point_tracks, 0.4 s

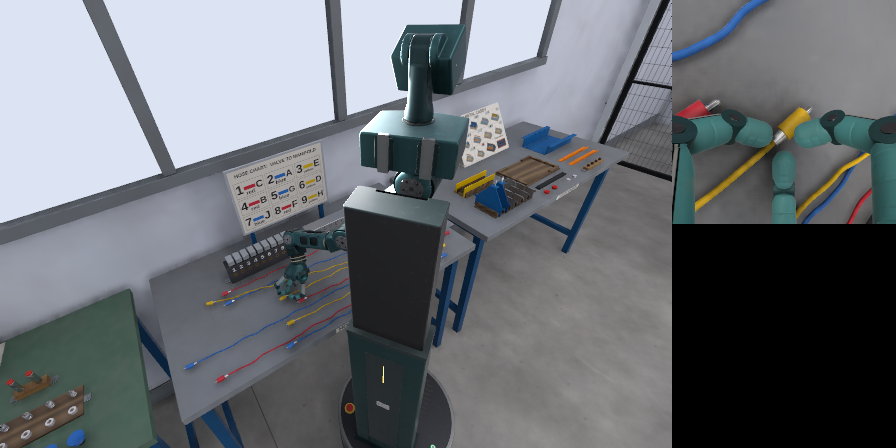R -200 286 1316, -41 86 31, -82 -50 29, 20, tips 0 -19 136, 16 9 135, -15 9 136. Base. Camera 1030, -8 -78 -62
0: (296.3, 270.0, 1.279)
1: (288.9, 297.1, 1.310)
2: (281.3, 291.6, 1.322)
3: (0.000, -0.019, 0.136)
4: (0.016, 0.009, 0.135)
5: (-0.015, 0.009, 0.136)
base: (0.000, 0.000, 0.000)

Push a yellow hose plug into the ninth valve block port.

0: (295.7, 271.2, 1.283)
1: (288.6, 298.4, 1.313)
2: (280.7, 292.8, 1.325)
4: (0.017, 0.009, 0.136)
5: (-0.016, 0.010, 0.137)
base: (0.000, 0.000, -0.001)
